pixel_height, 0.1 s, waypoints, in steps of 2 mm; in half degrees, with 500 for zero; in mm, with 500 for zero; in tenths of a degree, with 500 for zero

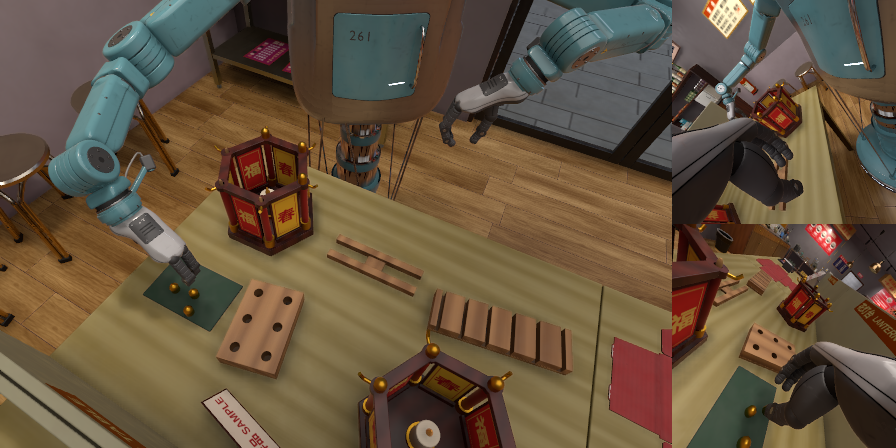R -265 589 338, 0 100 0, 78 0 -62, 28, tips 15 25 125, 24 69 125, 7 69 125. L 260 467 566, 0 100 0, 100 0 5, 30, tips 15 -25 125, 24 -69 125, 7 -69 125. Base. Camera 1500, 2 80 60, 100 -3 0

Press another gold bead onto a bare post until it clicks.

R184277438499500501499t500500500i500501500 L462136517500500500501t500500500i500499500m500499500 B500501500
